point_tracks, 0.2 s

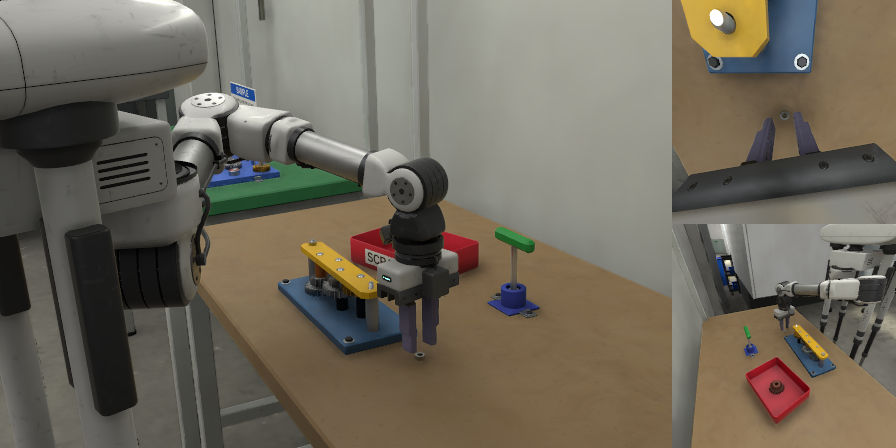R 117 162 1102, 5 95 30, 80 -21 56, 27. Base. Camera 1340, -5 -95 -30
0: (417.1, 257.8, 1.066)
1: (406.0, 343.2, 1.089)
2: (430.8, 333.3, 1.115)
base: (0.000, 0.000, 0.000)

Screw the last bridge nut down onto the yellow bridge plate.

0: (416.9, 259.0, 1.068)
1: (405.9, 344.3, 1.090)
2: (430.7, 334.4, 1.116)
